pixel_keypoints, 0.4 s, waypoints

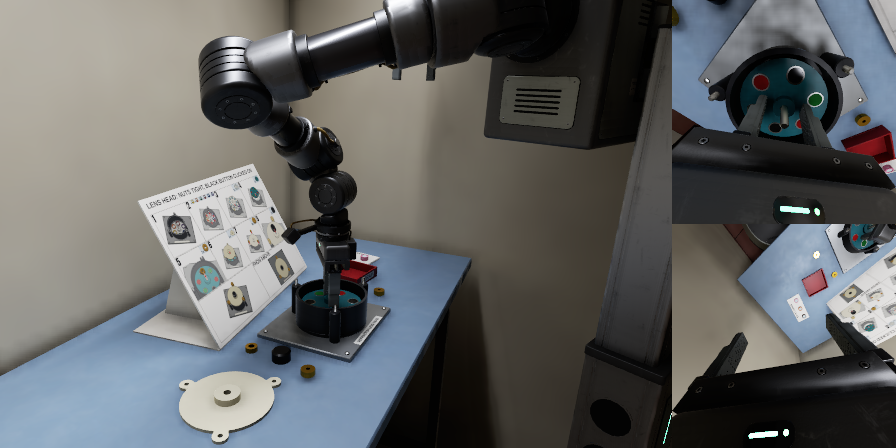R 184 -349 1126, -2 96 29, -76 17 -63, 110. L -10 140 952, -2 96 29, -18 -29 94, 47. Base. Camera 479, 2 -96 -29

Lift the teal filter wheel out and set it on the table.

R580195500594278500558276500 L495518500493599481496608520 B500500500
